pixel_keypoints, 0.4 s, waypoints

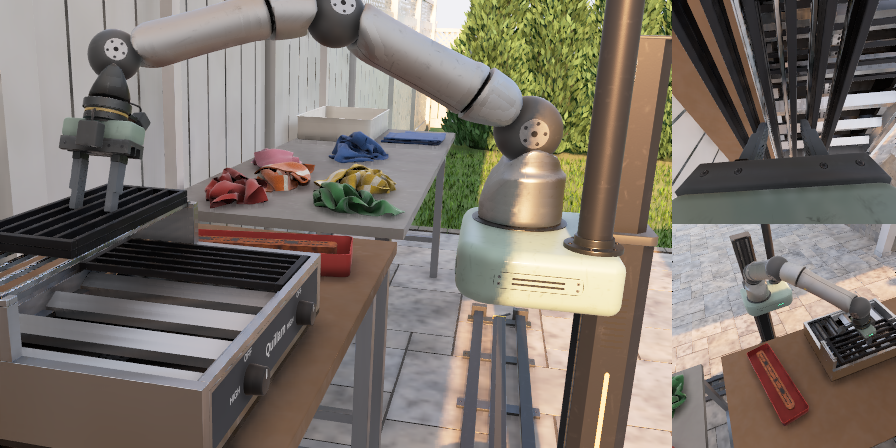R -356 -31 1030, -11 99 -8, 97 9 -21, 46. Camera 441, 3 -97 -26

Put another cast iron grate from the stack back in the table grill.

R270344498253462494265464503
